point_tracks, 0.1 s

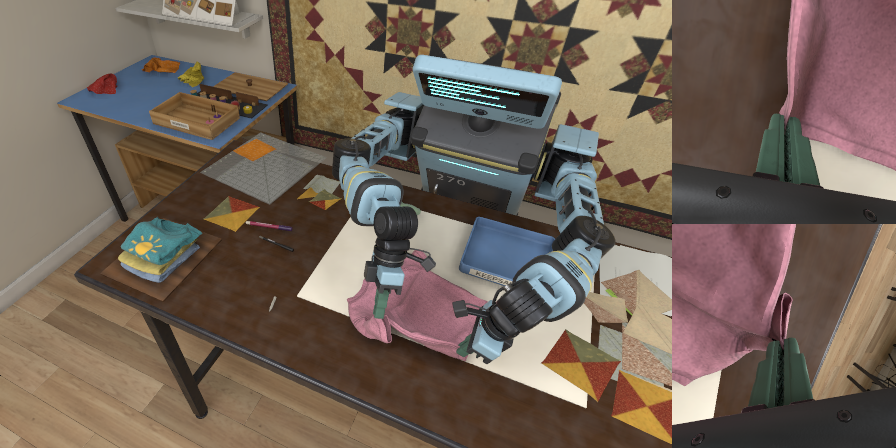R 95 193 967, -13 94 33, 9 34 -94, 3. L 274 268 939, -29 58 76, 43 -63 65, 3. Base. Camera 900, -1 -74 -68
0: (387.2, 261.0, 0.928)
1: (377.0, 307.6, 0.978)
2: (379.0, 313.1, 0.956)
10: (494.7, 325.3, 0.847)
11: (464.2, 343.7, 0.946)
12: (461.6, 352.2, 0.931)
base: (0.000, 0.000, 0.000)

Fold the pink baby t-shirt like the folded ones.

0: (390.7, 257.1, 0.931)
1: (380.5, 302.7, 0.985)
2: (382.6, 309.0, 0.961)
10: (496.1, 323.6, 0.851)
11: (465.4, 342.5, 0.949)
12: (463.2, 350.0, 0.936)
